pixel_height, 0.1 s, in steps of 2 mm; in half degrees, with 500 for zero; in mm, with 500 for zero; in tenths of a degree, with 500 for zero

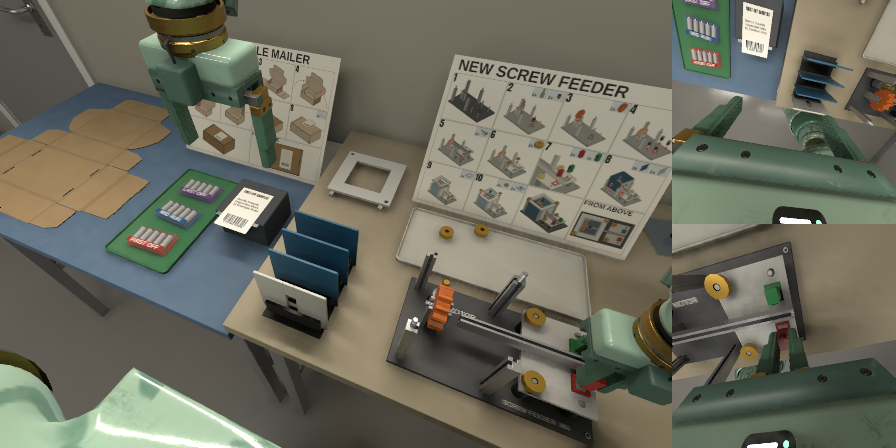R 335 450 119, 0 100 0, 92 0 -38, 13. L -138 249 344, 0 100 0, 92 0 -39, 110. Base. Camera 1383, 0 76 65, 100 0 0

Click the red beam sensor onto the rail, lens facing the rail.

R590380462500500500487 L226143567
